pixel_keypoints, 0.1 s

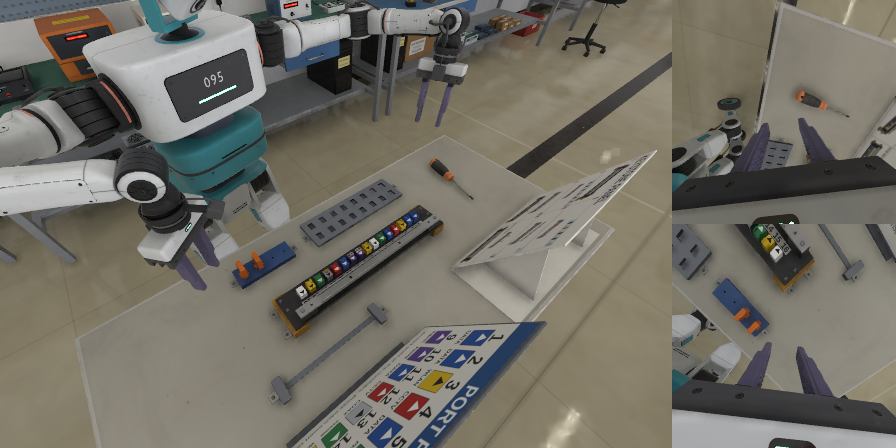R -269 101 619, 1 65 76, -20 74 -64, 46. L 291 -329 947, -8 78 62, 87 36 -34, 54. Base. Camera 679, -1 -65 -76

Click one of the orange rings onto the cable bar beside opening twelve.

R364497556384534547383570550 L595275486596341497576328507
